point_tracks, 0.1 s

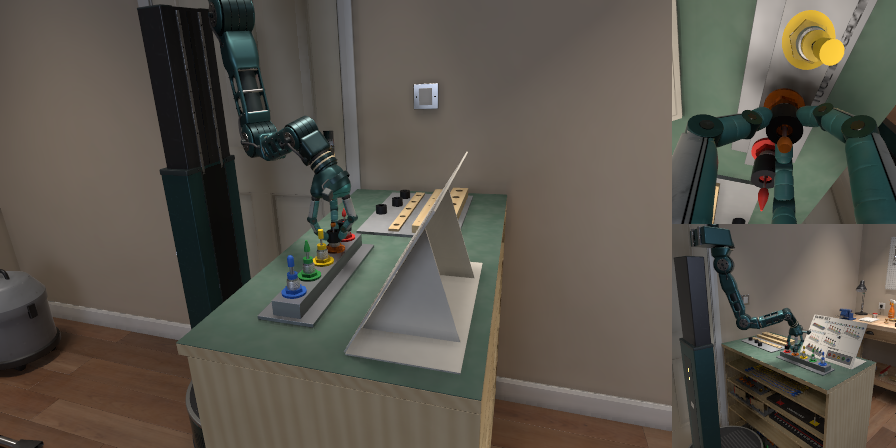R -5 19 1106, 6 94 34, -83 -14 54, 27, tips 0 -21 151, 19 11 152, -19 11 152. Base. Camera 1332, -7 -94 -33
0: (329.5, 182.3, 1.065)
1: (341.3, 232.7, 1.093)
2: (324.8, 229.8, 1.118)
3: (0.000, -0.021, 0.151)
4: (0.019, 0.011, 0.152)
5: (-0.019, 0.011, 0.152)
base: (0.000, 0.000, 0.000)

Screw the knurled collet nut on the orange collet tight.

0: (329.4, 182.2, 1.065)
1: (337.8, 232.6, 1.095)
2: (328.2, 229.8, 1.117)
3: (0.000, 0.005, 0.137)
4: (-0.013, -0.008, 0.129)
5: (0.013, -0.008, 0.129)
